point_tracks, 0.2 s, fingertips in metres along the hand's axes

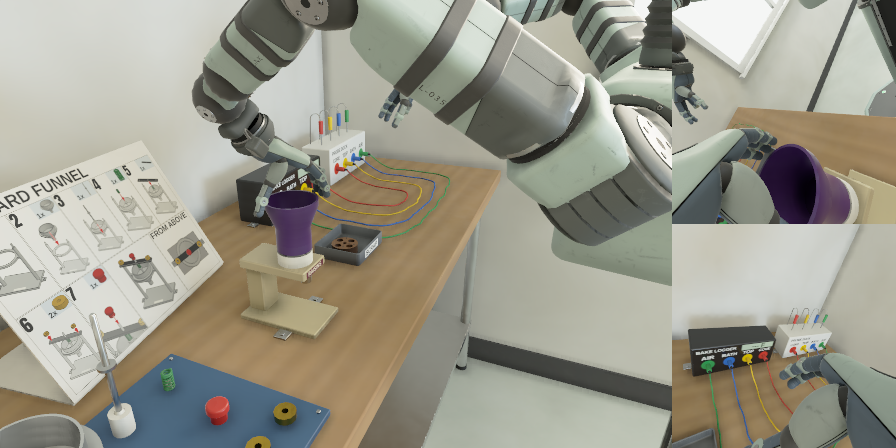R 116 -225 1020, -47 84 27, -17 -39 91, 73, tips 13 -3 104, 20 82 105, 5 82 105, -8 34 55. L -66 -30 746, 2 91 41, -77 27 -57, 81, tips 13 22 96, 18 -101 97, 3 -102 98, -11 -102 95. Base. Camera 1289, -3 -91 -40
0: (418.5, 65.8, 0.988)
1: (395.5, 122.2, 0.978)
2: (383.6, 113.9, 1.062)
3 thumb: (0.013, -0.003, 0.104)
4 index: (0.020, 0.082, 0.105)
5 middle: (0.005, 0.082, 0.105)
6 ring: (-0.008, 0.034, 0.055)
10: (287.9, 127.3, 0.697)
11: (265.1, 212.1, 0.717)
12: (318.3, 196.0, 0.775)
13 thumb: (0.013, 0.022, 0.096)
14 index: (0.018, -0.101, 0.097)
15 middle: (0.003, -0.102, 0.098)
16 ring: (-0.011, -0.102, 0.095)
base: (0.000, 0.000, 0.000)

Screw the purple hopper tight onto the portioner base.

0: (418.5, 65.8, 0.988)
1: (395.4, 122.2, 0.979)
2: (383.6, 114.0, 1.062)
3 thumb: (0.013, -0.004, 0.104)
4 index: (0.020, 0.081, 0.105)
6 ring: (-0.008, 0.034, 0.056)
10: (289.5, 127.3, 0.700)
11: (279.1, 215.4, 0.706)
12: (307.7, 193.0, 0.791)
13 thumb: (0.013, 0.023, 0.096)
